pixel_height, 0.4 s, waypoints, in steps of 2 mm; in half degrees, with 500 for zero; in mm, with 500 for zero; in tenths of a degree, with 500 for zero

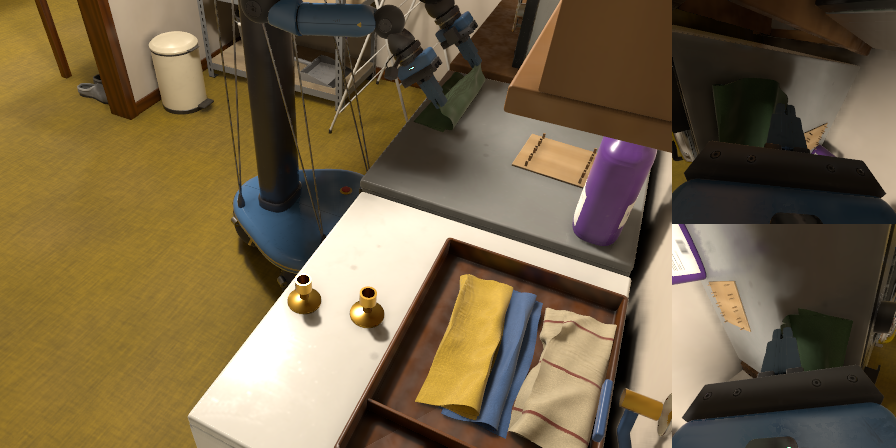R 254 689 1210, 59 75 -31, -67 66 34, 2. L 378 686 1418, 59 75 -31, 67 -66 -34, 2. Base. Camera 1610, 0 67 74, 100 0 0

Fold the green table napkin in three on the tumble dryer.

R430102454497500494501 L465063455497500494501 B500500500
